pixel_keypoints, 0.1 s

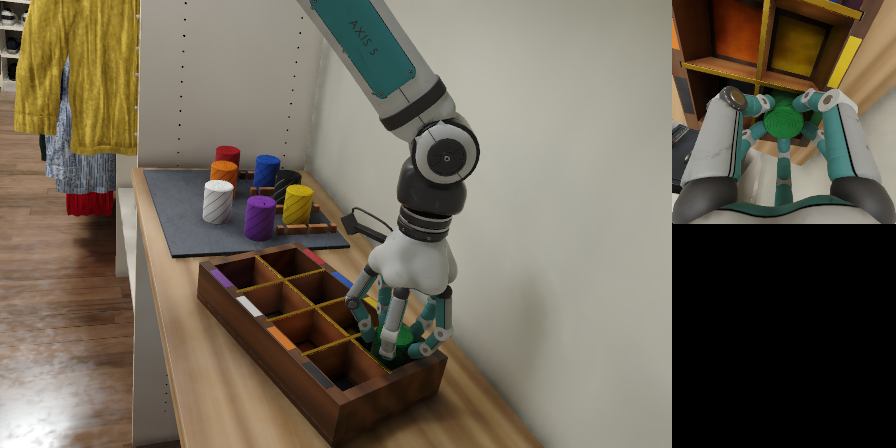R 75 141 738, -16 89 42, 99 16 4, 44, tips 0 -31 146, 29 -9 146, 17 24 146, -17 24 146, -28 -9 146. Base. Camera 503, 16 -89 -42

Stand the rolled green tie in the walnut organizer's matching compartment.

R579541500531659500585672500t500499500i502499500m501500500r500501500l499500500 B500500500
